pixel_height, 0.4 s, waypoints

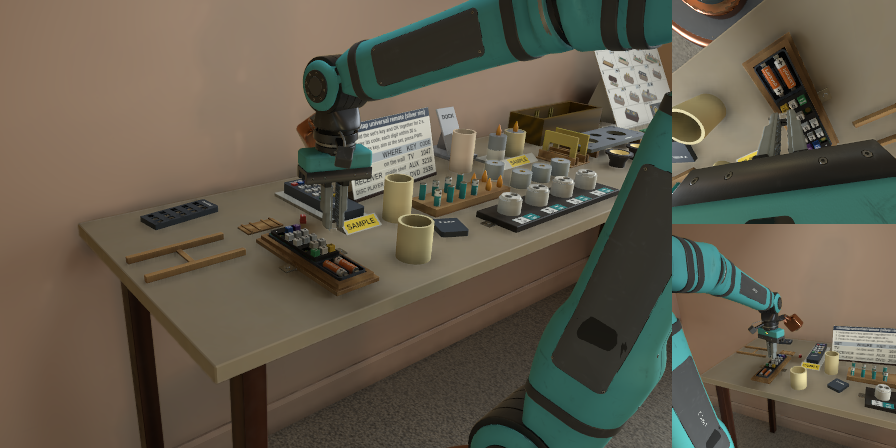R 7 386 920, 0 100 0, -93 0 -37, 10. Camera 470, 1 39 92, 100 -3 0

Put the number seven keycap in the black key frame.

R314220079500601500498
